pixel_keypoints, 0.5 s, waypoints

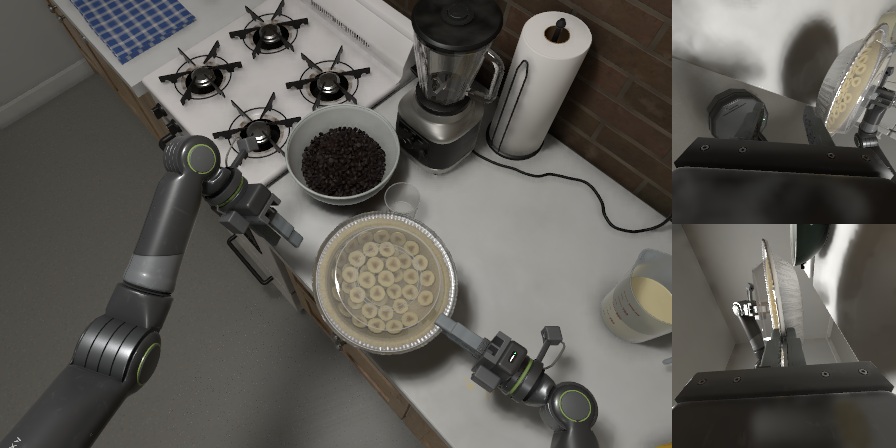R 170 158 794, -79 -52 33, 8 44 89, 7. L -89 24 854, 59 58 57, 69 1 -73, 52. Camera 1836, -7 -45 -89

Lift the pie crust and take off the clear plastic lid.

R669716503601646504600651496 L402455493465521490440519492
